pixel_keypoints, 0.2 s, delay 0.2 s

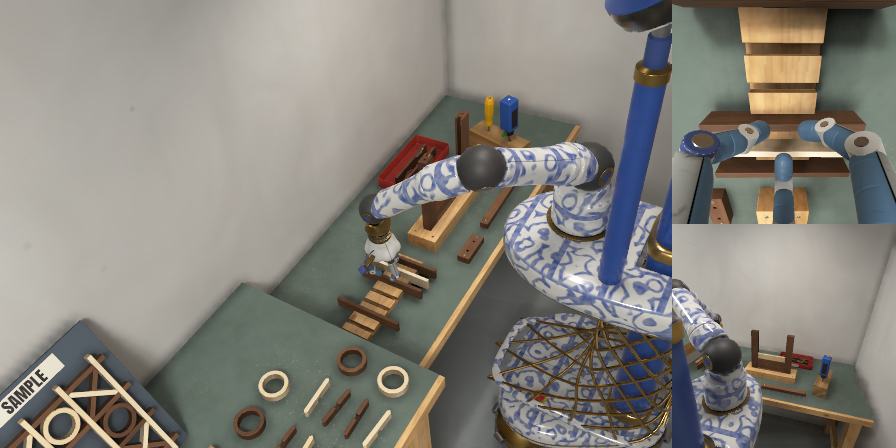R 139 127 1749, 19 65 73, -44 -61 66, 30, tips 0 -23 146, 20 12 146, -20 11 147. Base. Camera 1395, -15 -71 -69

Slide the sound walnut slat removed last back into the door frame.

R544530503555581503546563503t500501500i499500500m500500499 B500500500
